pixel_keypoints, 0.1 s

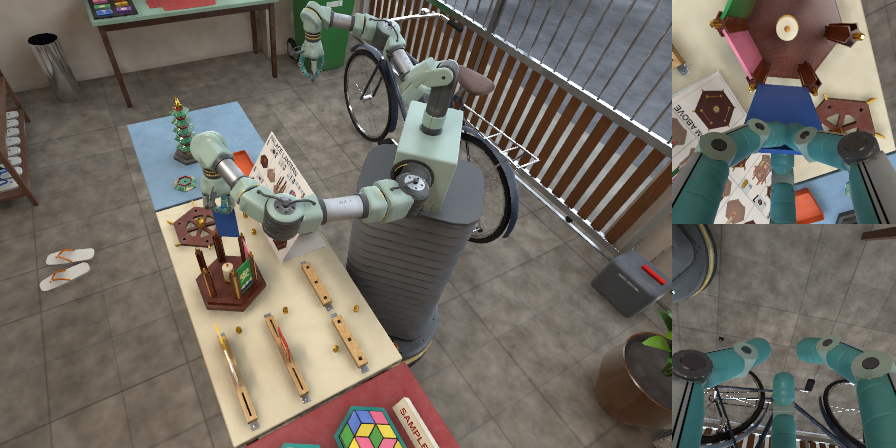R -99 -612 1660, -6 65 76, -18 -75 63, 24, tips 0 -20 147, 17 10 147, -17 10 147. L -344 -45 1225, -6 65 76, -84 37 -39, 0, tips 0 7 144, 6 -1 144, -8 -6 145. Base. Camera 1241, 7 -65 -76

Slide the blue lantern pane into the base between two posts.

R476235500476283498475272502t500500500i500500500m500500500 L380436504380482500394475508t500479485i473514476m529518475
